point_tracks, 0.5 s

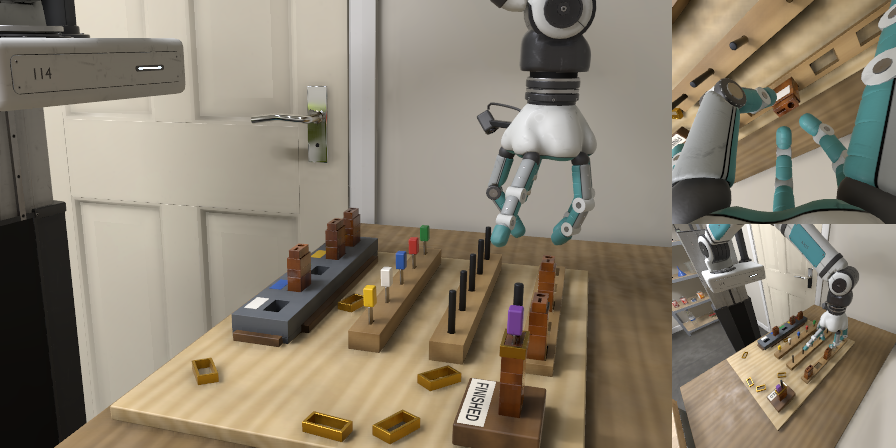R 247 5 852, 0 97 25, 94 9 -32, 35, tips 0 -26 146, 111 -36 131, 15 21 147, -15 21 146, -112 -37 129. Base. Camera 343, -1 -97 -25
0: (548.2, 127.1, 0.822)
1: (516.8, 225.0, 0.861)
2: (564.4, 229.1, 0.843)
3: (0.000, -0.026, 0.146)
4: (0.111, -0.036, 0.131)
5: (0.015, 0.021, 0.147)
6: (-0.015, 0.021, 0.146)
7: (-0.112, -0.037, 0.129)
base: (0.000, 0.000, 0.000)

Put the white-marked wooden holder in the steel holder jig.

0: (556.4, 141.7, 0.818)
1: (525.5, 239.7, 0.857)
2: (573.6, 243.6, 0.839)
4: (0.112, -0.037, 0.129)
5: (0.015, 0.021, 0.146)
6: (-0.015, 0.020, 0.146)
7: (-0.112, -0.036, 0.130)
